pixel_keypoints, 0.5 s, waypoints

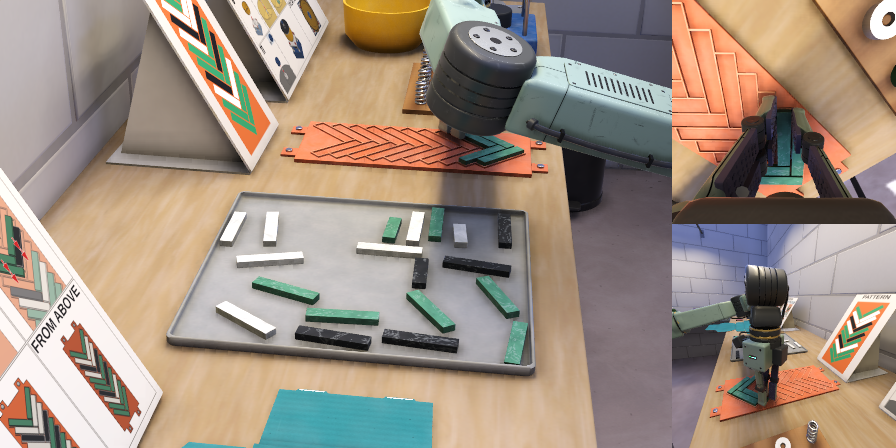R 176 -147 1496, -1 89 45, 80 -27 54, 14. Base. Camera 586, 1 -89 -46

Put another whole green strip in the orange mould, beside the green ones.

R627224500609351498633340503 B500500500
